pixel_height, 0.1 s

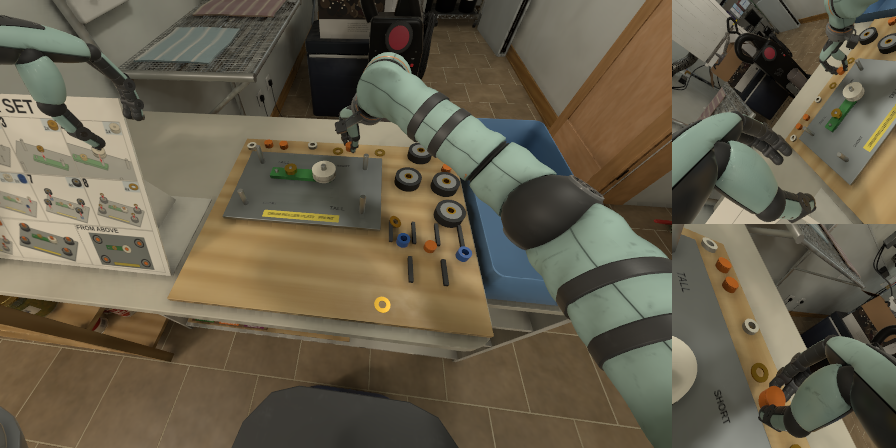R 22 382 493, 0 100 1, -38 -1 92, 14, tips 13 23 104, 18 51 105, 4 49 105. L -256 165 258, 0 100 0, -30 0 -96, 42, tips 12 -12 104, 17 -66 105, 3 -67 105. Base. Head 7 42. Camera 446, -2 82 57, 100 3 0

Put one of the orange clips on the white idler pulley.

R336146087499500500486t501511497i499492497m500496498 L113123281500500500501t500500500i500501500 B500500500
